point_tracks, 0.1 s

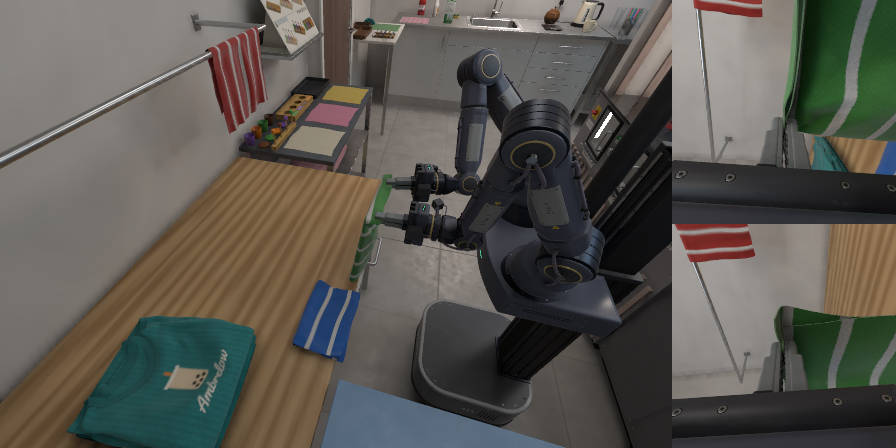R 162 -122 929, -100 -1 6, 3 73 69, 3. L 115 -16 818, -96 -18 23, 3 73 69, 3. Base. Camera 1650, 0 -72 -69
0: (429.3, 182.4, 0.922)
1: (389.1, 179.2, 0.921)
2: (388.4, 185.4, 0.936)
10: (424.8, 224.9, 0.790)
11: (378.2, 220.0, 0.826)
12: (378.7, 213.7, 0.810)
base: (0.000, 0.000, 0.000)

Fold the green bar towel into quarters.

0: (429.4, 182.6, 0.921)
1: (389.1, 179.7, 0.921)
2: (388.5, 185.1, 0.935)
10: (425.0, 225.0, 0.790)
11: (378.4, 219.7, 0.825)
12: (378.9, 214.1, 0.811)
